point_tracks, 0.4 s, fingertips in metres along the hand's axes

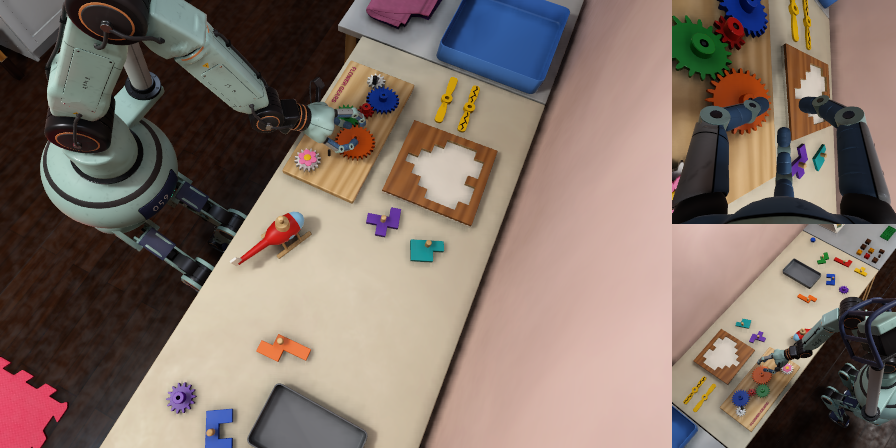R 44 -236 1037, 78 3 63, 51 55 -66, 40, tips 0 -28 147, 24 14 147, -24 14 147. Base. Camera 982, 2 -39 -92
0: (313.7, 120.1, 0.962)
1: (346.0, 124.3, 1.057)
2: (359.1, 133.9, 1.017)
3 thumb: (0.000, -0.028, 0.147)
4 index: (0.024, 0.014, 0.147)
5 middle: (-0.024, 0.014, 0.147)
base: (0.000, 0.000, 0.000)

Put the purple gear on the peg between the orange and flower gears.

0: (300.6, 141.7, 0.903)
1: (338.3, 148.1, 0.995)
2: (349.2, 160.5, 0.954)
3 thumb: (0.000, -0.029, 0.147)
